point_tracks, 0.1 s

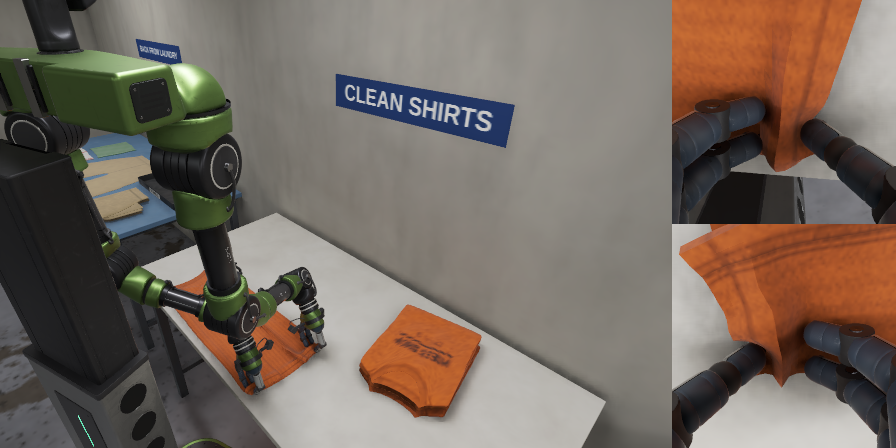R -76 397 1318, -1 86 51, -68 -38 63, 22, tips 0 -19 145, 12 20 146, -12 19 147. L -245 476 1182, -1 86 51, 68 38 -63, 21, tips 0 18 146, 12 -19 146, -12 -20 146. Base. Camera 1017, -1 -87 -50
0: (311.1, 316.8, 1.257)
1: (316.0, 347.5, 1.305)
2: (307.8, 340.3, 1.331)
3: (0.000, -0.019, 0.145)
4: (0.012, 0.020, 0.146)
5: (-0.012, 0.019, 0.147)
10: (247.8, 356.6, 1.121)
11: (255.7, 389.1, 1.169)
12: (248.1, 380.3, 1.195)
13: (0.000, 0.018, 0.146)
14: (0.012, -0.019, 0.146)
15: (-0.012, -0.020, 0.146)
base: (0.000, 0.000, 0.000)

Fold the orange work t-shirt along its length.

0: (310.3, 316.9, 1.260)
1: (314.2, 347.0, 1.311)
2: (307.5, 341.0, 1.332)
3: (0.000, -0.015, 0.146)
4: (0.012, 0.016, 0.147)
5: (-0.012, 0.014, 0.147)
10: (247.0, 355.9, 1.124)
11: (254.1, 387.6, 1.175)
12: (248.0, 380.6, 1.196)
13: (0.000, 0.013, 0.146)
14: (0.012, -0.015, 0.147)
15: (-0.012, -0.016, 0.147)
